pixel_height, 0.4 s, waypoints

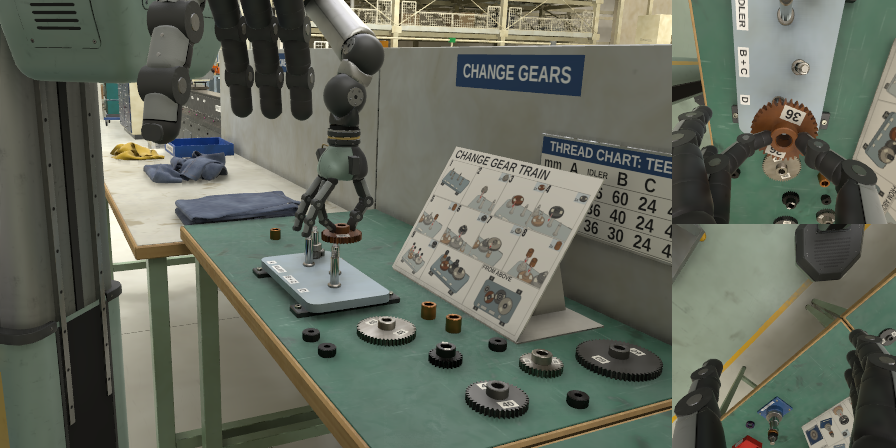R -67 28 403, 0 100 0, 28 0 96, 126, tips 0 -75 145, 23 74 147, 0 74 147, -23 74 147. L 16 299 1170, 0 100 0, 91 1 41, 21, tips 0 20 144, 23 -79 144, 0 -18 145, -23 -79 144. Base. Camera 450, 0 25 97, 100 -2 0

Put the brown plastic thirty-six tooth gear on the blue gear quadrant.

R224101423500500500500 L313207155501500500485t500472486i500500500m500541475r500500500 B500500500
